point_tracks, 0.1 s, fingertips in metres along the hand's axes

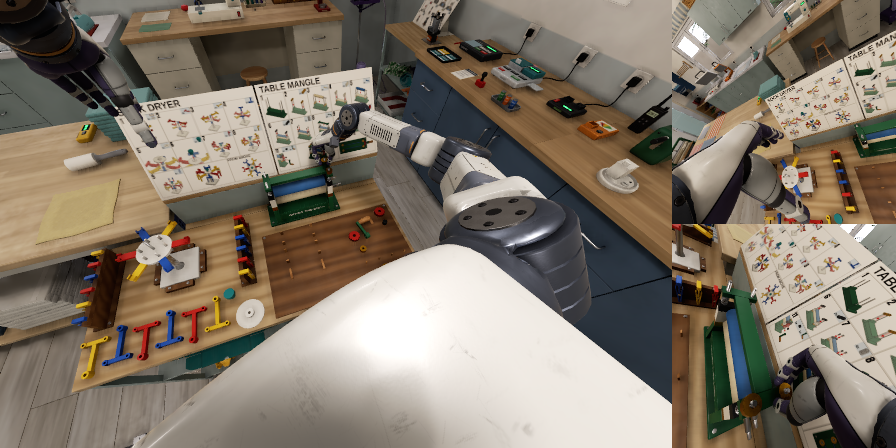R -46 -232 831, 0 54 84, -90 -36 23, 16, tips 11 29 124, 24 57 124, 6 64 125, -10 40 59, -21 40 53. L -317 -165 360, 0 54 84, 63 66 -42, 96, tips 15 12 123, 21 -106 124, 4 -106 125, -13 -107 122, -28 -104 102. Base. Head -39 57. Camera 782, 0 -54 -84
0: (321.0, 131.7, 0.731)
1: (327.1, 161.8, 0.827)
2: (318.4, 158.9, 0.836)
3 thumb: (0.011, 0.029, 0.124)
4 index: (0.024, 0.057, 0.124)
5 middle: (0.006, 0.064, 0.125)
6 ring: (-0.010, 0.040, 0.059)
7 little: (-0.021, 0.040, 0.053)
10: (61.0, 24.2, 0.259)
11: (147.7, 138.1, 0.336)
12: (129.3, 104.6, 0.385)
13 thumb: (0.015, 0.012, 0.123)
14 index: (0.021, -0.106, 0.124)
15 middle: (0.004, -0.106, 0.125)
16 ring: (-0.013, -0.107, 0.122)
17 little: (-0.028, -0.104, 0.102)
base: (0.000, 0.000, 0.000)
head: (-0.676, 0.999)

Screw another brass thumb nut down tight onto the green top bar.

0: (321.3, 131.1, 0.732)
1: (325.4, 160.7, 0.830)
2: (320.7, 158.5, 0.837)
3 thumb: (0.018, 0.054, 0.115)
4 index: (0.022, 0.048, 0.121)
5 middle: (0.005, 0.051, 0.120)
6 ring: (-0.010, 0.041, 0.058)
10: (62.6, 24.4, 0.261)
11: (148.5, 137.8, 0.337)
12: (130.1, 104.5, 0.386)
head: (-0.678, 0.998)
